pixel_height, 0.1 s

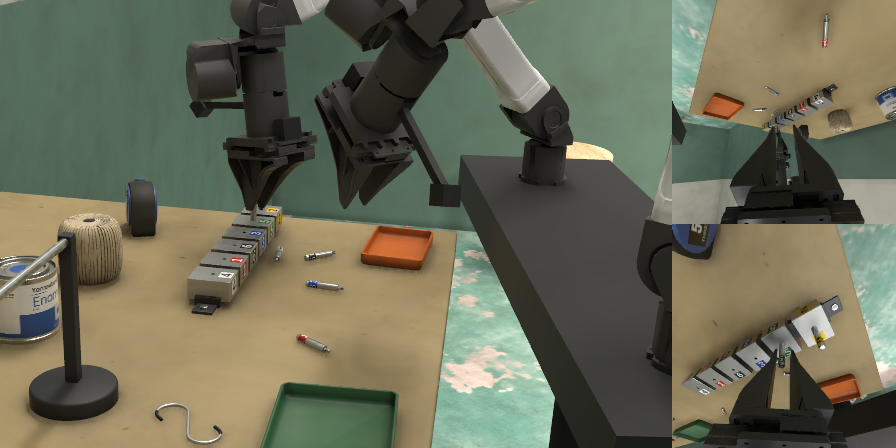R -91 402 1272, 12 98 -12, 73 -1 68, 18. L 35 316 1026, -37 77 51, -81 0 -59, 24. Camera 461, 1 32 95, 100 -4 0

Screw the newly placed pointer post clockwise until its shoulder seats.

R252200058499545501482 L356196144500500500500
